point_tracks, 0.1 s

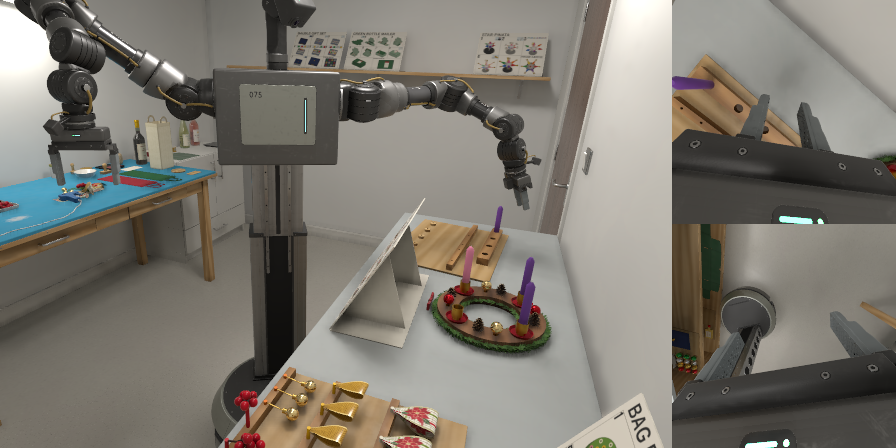R -581 -104 1000, -3 94 35, -99 3 -16, 110. L 667 -70 1516, 34 88 34, 4 35 -94, 37. Base. Camera 645, 3 -94 -35
0: (78.9, 126.9, 0.958)
1: (117.5, 178.4, 1.011)
2: (57.8, 179.0, 0.990)
10: (515.5, 172.5, 1.474)
11: (525.6, 205.8, 1.489)
12: (518.4, 200.9, 1.542)
base: (0.000, 0.000, 0.000)

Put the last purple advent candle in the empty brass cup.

0: (78.9, 126.9, 0.958)
1: (117.6, 178.4, 1.011)
2: (57.9, 178.9, 0.990)
10: (508.0, 169.1, 1.528)
11: (518.8, 200.8, 1.545)
12: (511.4, 196.2, 1.598)
